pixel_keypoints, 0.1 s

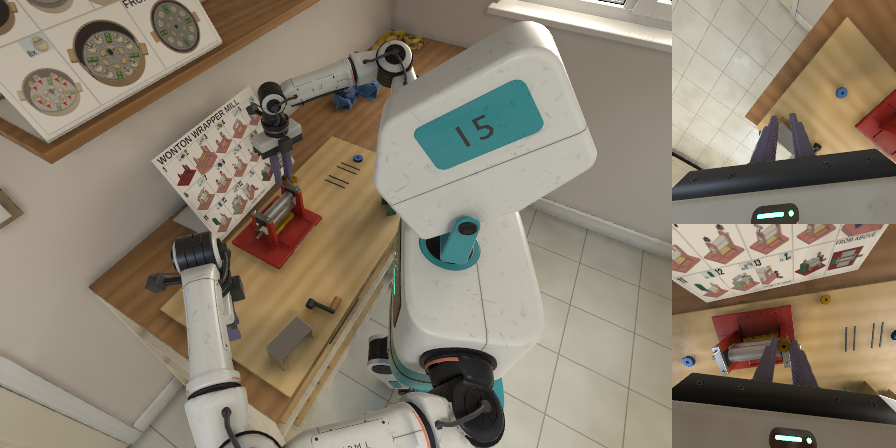R -154 -134 1099, 0 64 77, 74 -51 43, 23. L -209 211 767, 0 64 77, -29 -73 61, 22. Base. Camera 1773, 0 -64 -77

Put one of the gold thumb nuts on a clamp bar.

R442382501441433506453428497 L383610500 B500500500
